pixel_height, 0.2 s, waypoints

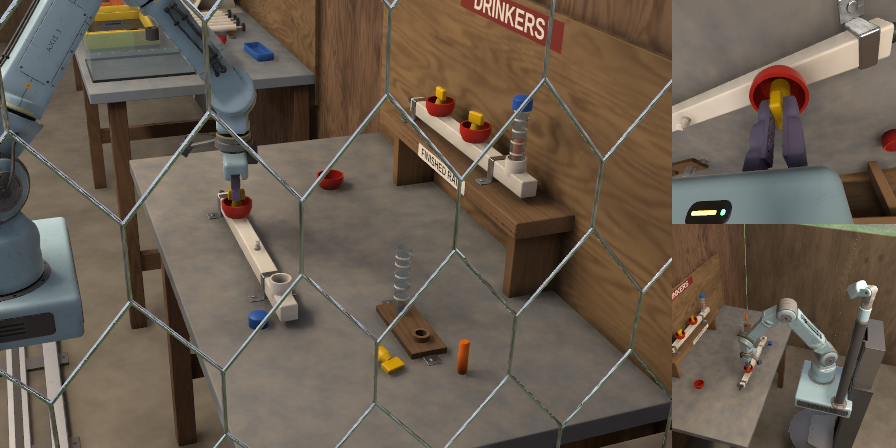R -182 698 1553, 0 100 0, -14 0 99, 9. Base. Camera 787, 1 44 90, 100 -1 0

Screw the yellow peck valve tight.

R237190090500551500497 B500500500
